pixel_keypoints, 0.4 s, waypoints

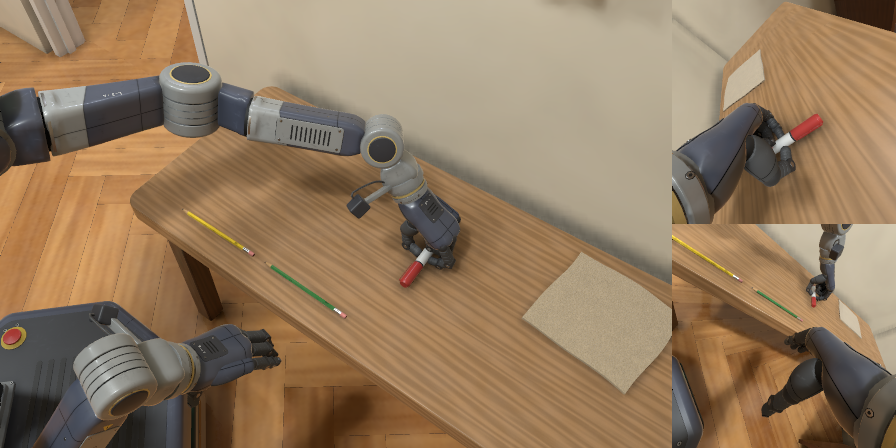R -155 211 822, 2 60 80, 73 -56 40, 96, tips 15 -12 123, 21 106 124, 4 106 125, -13 107 122, -28 104 102. L 154 61 994, 1 60 80, -80 -48 37, 4, tips 18 -32 106, 18 -59 107, 7 -43 72, -10 -40 64, -21 -39 57. Camera 831, -2 -60 -80

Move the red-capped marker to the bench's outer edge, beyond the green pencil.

R375663500 L598476481585537482595546484t500495498i501507497m500500495r500500495l501499497
